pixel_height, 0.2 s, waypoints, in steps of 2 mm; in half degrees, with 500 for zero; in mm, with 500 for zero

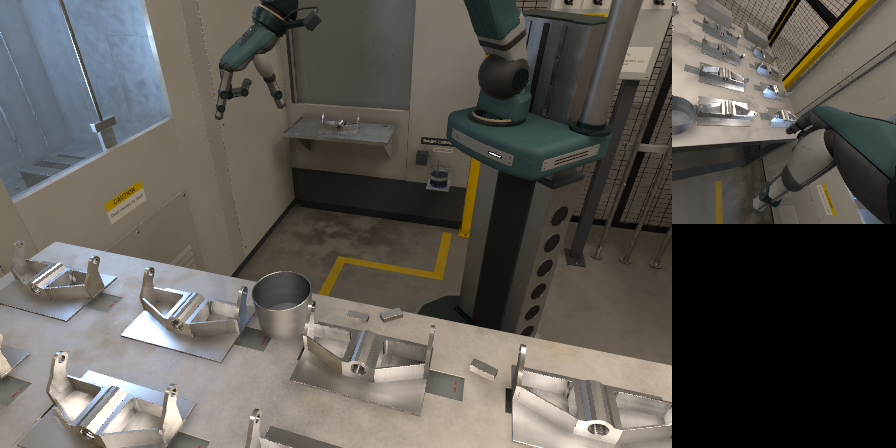R -167 248 788, 0 100 1, -90 0 -44, 71, tips 15 -12 123, 16 105 124, 6 44 76. Camera 1453, -2 54 84, 100 4 0

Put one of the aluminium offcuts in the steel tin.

R256115597502493502482t500513501i500487501m500500500
